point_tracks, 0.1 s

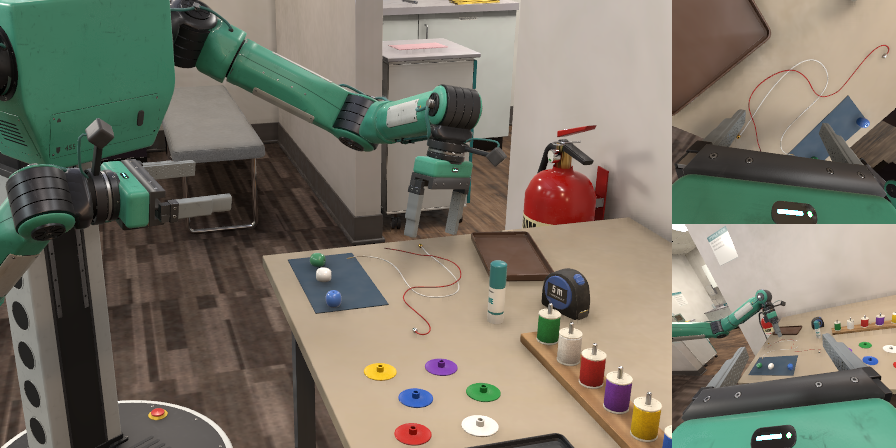R -176 -51 1139, 85 -12 51, 51 41 -76, 110. L 165 7 1481, -16 97 19, -66 3 -75, 110. Camera 1480, -1 -93 -36
0: (112.6, 193.7, 1.078)
1: (183.6, 166.4, 1.188)
2: (222.2, 203.3, 1.090)
10: (444.0, 158.5, 1.459)
11: (408.5, 228.7, 1.433)
12: (452.5, 225.8, 1.530)

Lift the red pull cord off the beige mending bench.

0: (112.7, 193.7, 1.078)
1: (183.7, 166.4, 1.188)
2: (222.3, 203.2, 1.090)
10: (448.4, 156.0, 1.458)
11: (418.3, 230.1, 1.443)
12: (461.4, 218.4, 1.539)
